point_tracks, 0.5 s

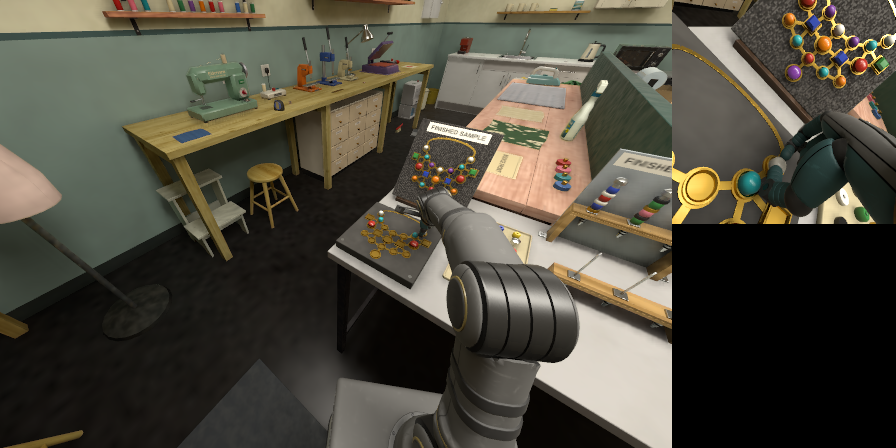R 277 27 701, 0 73 69, 61 -54 57, 5, tips 17 25 90, 15 49 91, 6 38 53. Base. Head 8 42. Camera 528, 0 -74 -67
0: (435.3, 201.2, 0.619)
1: (421.8, 233.9, 0.694)
2: (425.0, 229.4, 0.709)
3: (0.017, 0.025, 0.090)
4: (0.015, 0.049, 0.091)
5: (0.006, 0.038, 0.053)
base: (0.000, 0.000, 0.000)
head: (0.140, 0.731)

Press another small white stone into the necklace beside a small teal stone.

0: (436.0, 198.3, 0.615)
1: (422.2, 232.4, 0.687)
2: (426.0, 226.9, 0.705)
3: (0.017, 0.022, 0.091)
4: (0.015, 0.052, 0.091)
5: (0.006, 0.037, 0.053)
